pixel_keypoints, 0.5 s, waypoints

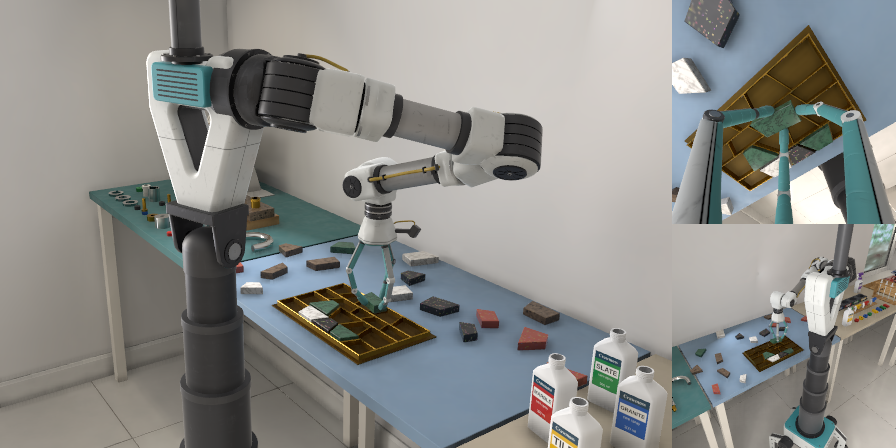R 91 175 1654, -1 95 31, -57 26 -78, 36, tips 0 -24 198, 22 13 198, -20 12 199. Base. Camera 752, 0 -95 -31

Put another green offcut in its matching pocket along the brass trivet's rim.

R562565464563636463557646467t500512497i488493496m514488494 B500500500
